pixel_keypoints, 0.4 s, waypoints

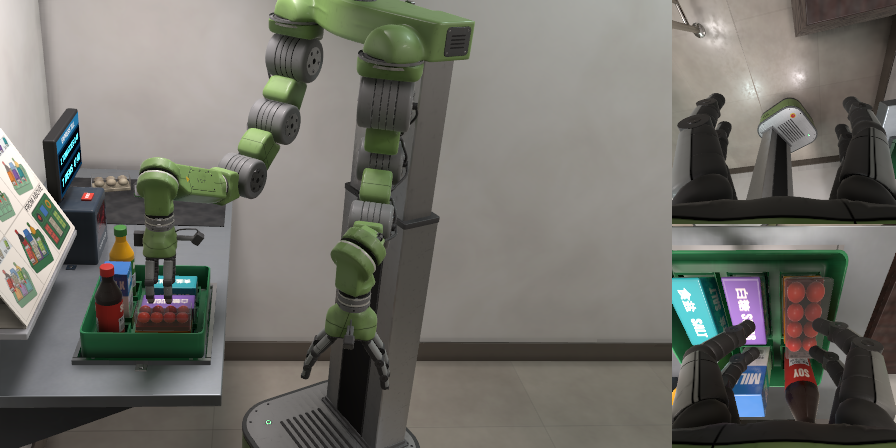R -377 138 1575, -8 90 43, 12 44 -89, 63, tips 18 -39 146, 18 40 147, -18 39 147, -18 -39 146. L 19 277 1365, -8 90 44, -99 -12 7, 126, tips 18 74 147, 18 -74 147, -18 -74 147, -18 74 147. Base. Camera 968, 8 -90 -44

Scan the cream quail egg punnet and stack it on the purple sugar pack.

R318472576318528574319555575t500497500i500502500m500503500r500497500 L515638500471710500548725500 B500500500
